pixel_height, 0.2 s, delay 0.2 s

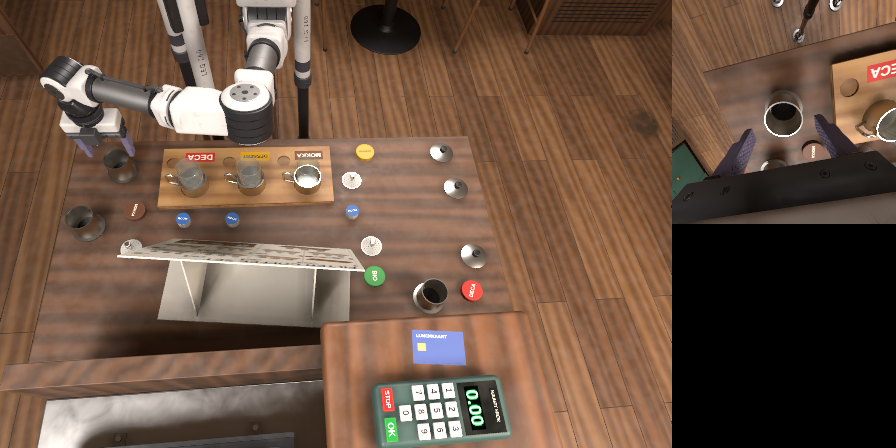R -465 876 610, 0 100 -1, 100 1 8, 82. Base. Camera 973, 7 89 45, 100 -7 0

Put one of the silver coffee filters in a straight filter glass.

R115159061 B500500500
